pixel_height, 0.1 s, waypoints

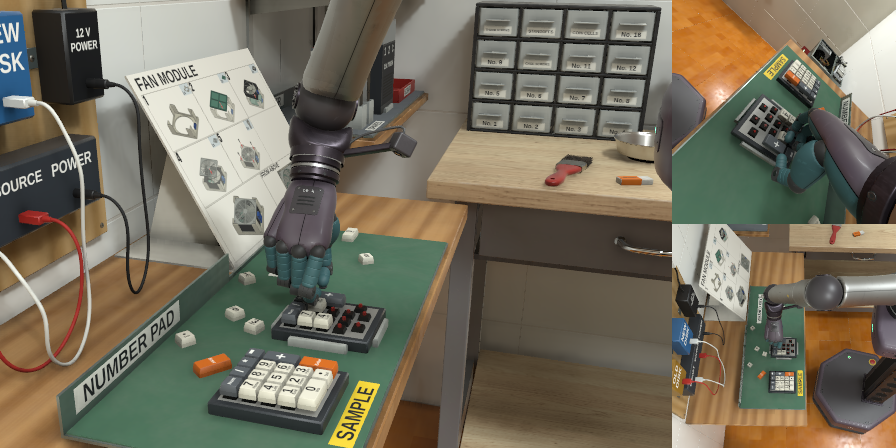R -18 366 791, 3 99 11, -24 12 -96, 9, tips 18 29 107, 18 62 104, 7 44 74, -10 41 65, -21 39 59. Base. Camera 398, 0 33 95, 100 -1 0

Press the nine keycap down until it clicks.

R317288041502500499505t500500500i497509509m500500500r500500500l499500500 B500500500
